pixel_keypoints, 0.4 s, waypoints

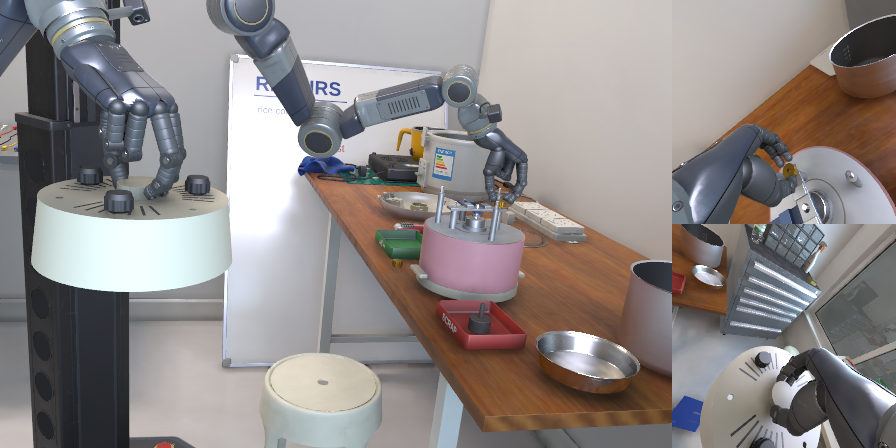R -202 -45 645, -9 96 28, 89 20 -41, 32, tips 14 23 124, 23 69 125, 6 71 125, -10 43 56, -22 42 51. L 330 -56 1254, -9 96 27, -97 -2 -23, 19, tips 16 -30 124, 24 -64 125, 6 -64 125, -10 -42 59, -22 -41 54. Base. Camera 460, 9 -96 -28

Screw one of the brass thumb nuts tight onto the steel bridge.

R304255499290429495317438504t503527492i499488497m500487495r500500500l501499501 L672373501655463494670460509t499501501i500500500m500499501r500500504l501501504 B500500500
